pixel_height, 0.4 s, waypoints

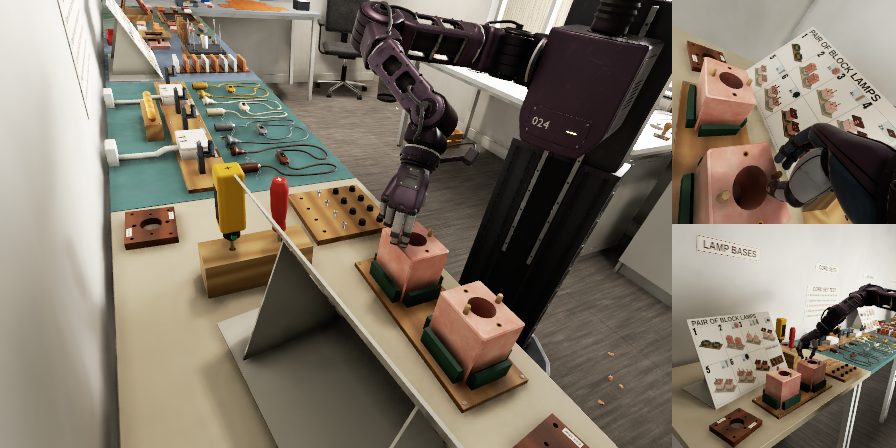R 155 392 544, 0 100 0, -41 0 -91, 21, tips 13 23 105, 20 56 106, 5 57 105, -9 34 55, -18 33 49. Base. Camera 519, 6 57 82, 99 -10 0

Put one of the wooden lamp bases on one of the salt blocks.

R403227141500500500501t500500500i500501500m500500500r500500501l500500500 B500500500
